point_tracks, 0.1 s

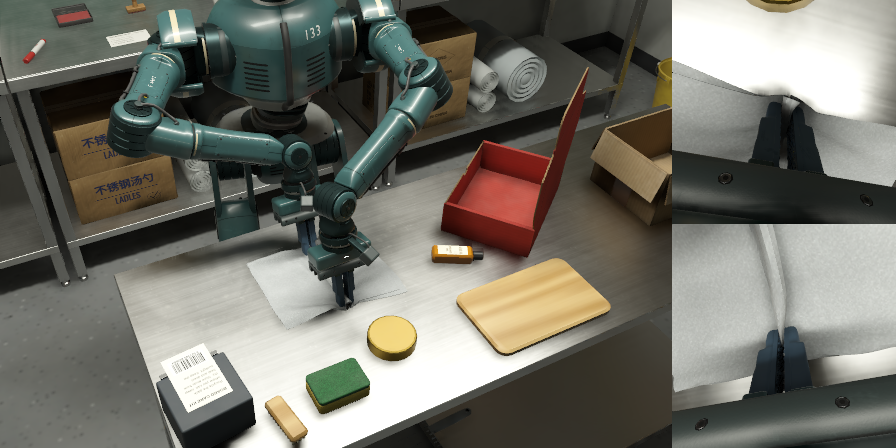R -56 49 1440, 13 90 41, -90 28 -34, 4. L 17 141 1335, 9 86 50, -89 30 -35, 8. Base. Camera 994, 0 -76 -65
0: (299.5, 193.1, 1.390)
1: (313.2, 245.0, 1.444)
2: (302.8, 248.4, 1.436)
10: (338.2, 243.5, 1.274)
11: (337.2, 299.1, 1.330)
12: (350.1, 294.2, 1.340)
base: (0.000, 0.000, 0.000)

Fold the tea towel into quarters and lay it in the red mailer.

0: (299.3, 192.0, 1.386)
1: (313.0, 243.8, 1.441)
2: (301.9, 247.4, 1.432)
10: (338.2, 242.5, 1.272)
11: (337.7, 297.8, 1.328)
12: (349.6, 293.3, 1.337)
